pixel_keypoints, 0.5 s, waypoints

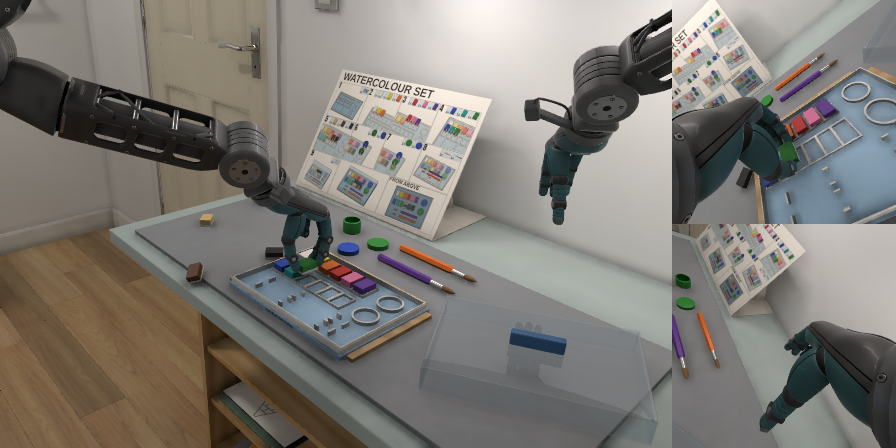R 329 -33 904, -3 92 40, 19 -39 90, 96, tips 15 -12 123, 21 106 124, 4 106 125, -13 107 122. L -49 58 976, -3 91 40, -73 25 -63, 27, tips 15 -25 124, 23 -67 126, 7 -67 125, -10 -42 57. Base. Camera 507, 3 -91 -41

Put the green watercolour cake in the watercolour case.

R728350500 L471457499462563504477554495t501486497i499508498m500507498r500501501 B500500500
